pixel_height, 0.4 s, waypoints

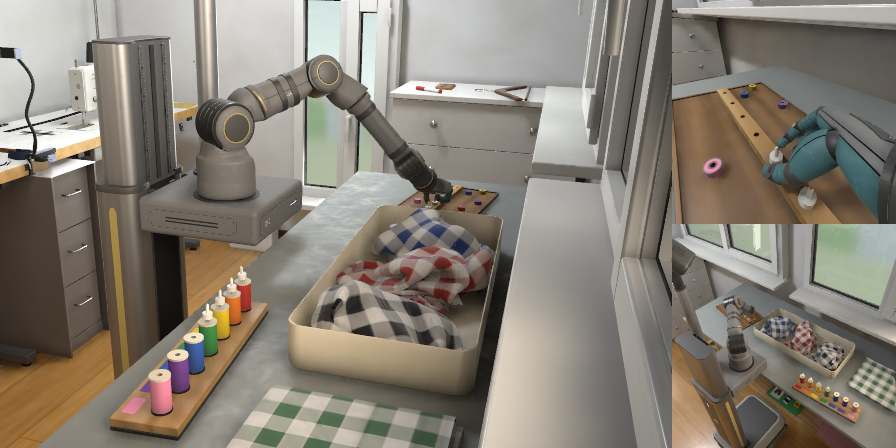R 284 545 1818, -6 77 64, 100 0 10, 16, tips 13 19 105, 13 59 106, 6 37 62. Base. Camera 580, 1 32 95, 100 -2 0

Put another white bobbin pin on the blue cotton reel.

R434201031501500500497t500503500i500496500m500500500 B500500500
